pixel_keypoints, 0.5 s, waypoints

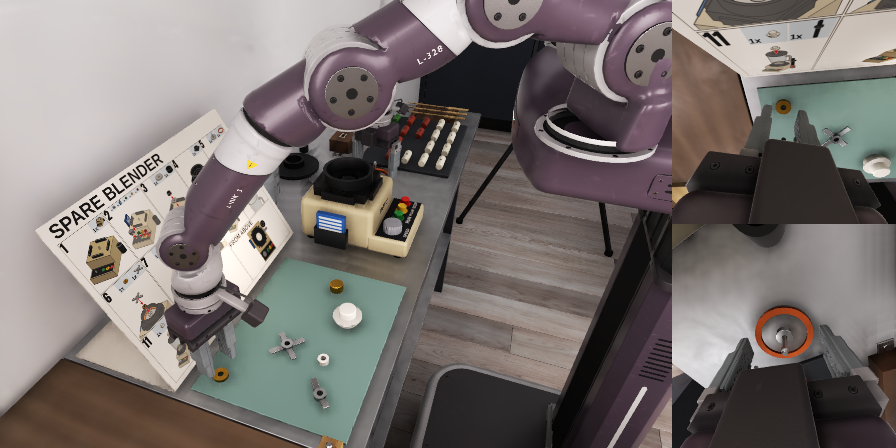R 97 -141 1218, 0 81 59, -81 -34 47, 90. L -178 199 728, 2 81 58, 59 -48 65, 33. Base. Camera 632, -1 -81 -58

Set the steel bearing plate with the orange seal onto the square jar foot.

R540348500546418513531410487 L366611500 B500500500
